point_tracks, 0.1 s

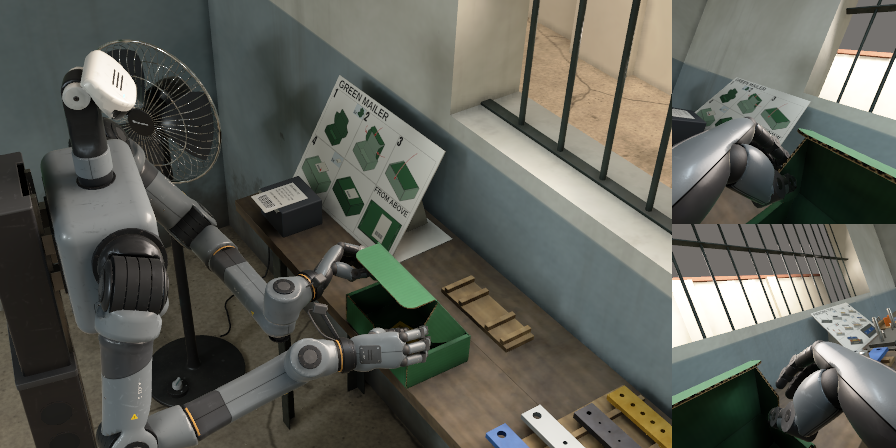R 145 209 1829, 61 -13 78, 79 3 -61, 23, tips 17 28 123, 26 69 124, 6 66 125, -14 65 121. L 75 90 2002, 92 19 34, 4 83 -55, 0, tips 18 -39 123, 25 -59 125, 6 -52 124, -13 -48 120. Base. Camera 1414, -1 -80 -61
0: (374.8, 346.9, 1.736)
1: (401.7, 331.3, 1.843)
2: (420.7, 333.5, 1.816)
3: (0.017, 0.028, 0.123)
4: (0.026, 0.069, 0.124)
5: (0.006, 0.066, 0.125)
6: (-0.014, 0.065, 0.121)
10: (317.8, 256.0, 1.961)
11: (371.4, 270.2, 1.996)
12: (370.9, 262.0, 2.007)
13: (0.018, -0.039, 0.123)
14: (0.025, -0.059, 0.125)
15: (0.006, -0.052, 0.124)
16: (-0.013, -0.048, 0.120)
base: (0.000, 0.000, 0.000)

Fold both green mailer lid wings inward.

0: (382.4, 358.5, 1.699)
1: (403.8, 345.2, 1.814)
2: (430.7, 346.1, 1.779)
3: (0.017, 0.017, 0.123)
4: (0.027, 0.077, 0.124)
5: (0.006, 0.077, 0.125)
6: (-0.015, 0.076, 0.121)
10: (319.2, 257.0, 1.963)
11: (372.5, 272.0, 1.998)
12: (372.1, 263.7, 2.009)
13: (0.016, -0.050, 0.119)
14: (0.024, -0.045, 0.120)
15: (0.006, -0.048, 0.122)
